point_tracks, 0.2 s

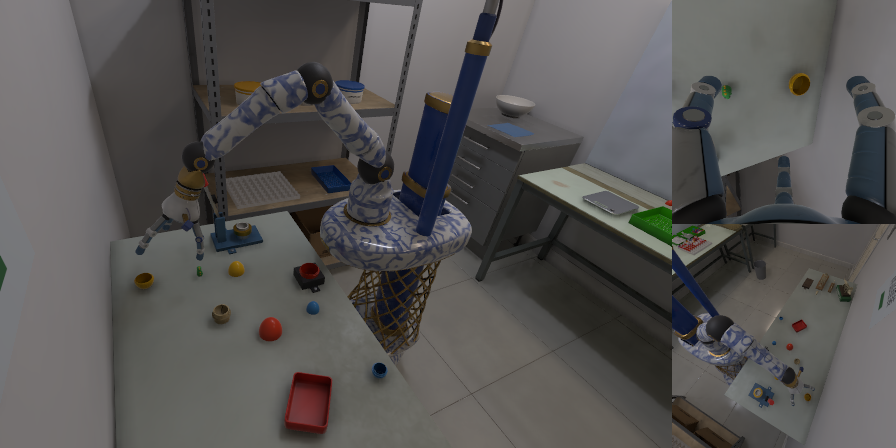R -433 51 951, -44 82 36, -90 -40 -16, 142, tips 0 -82 147, 71 41 147, -71 41 147. Base. Camera 1527, 11 -82 -56
0: (181.9, 203.6, 0.908)
1: (198.7, 254.5, 0.964)
2: (138.2, 229.9, 0.938)
3: (0.000, -0.082, 0.147)
4: (0.071, 0.041, 0.147)
5: (-0.071, 0.041, 0.147)
base: (0.000, 0.000, 0.000)

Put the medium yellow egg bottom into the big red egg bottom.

0: (172.9, 206.0, 0.901)
1: (187.1, 256.0, 0.955)
2: (132.4, 234.0, 0.932)
3: (0.000, -0.070, 0.147)
4: (0.060, 0.035, 0.147)
5: (-0.060, 0.034, 0.147)
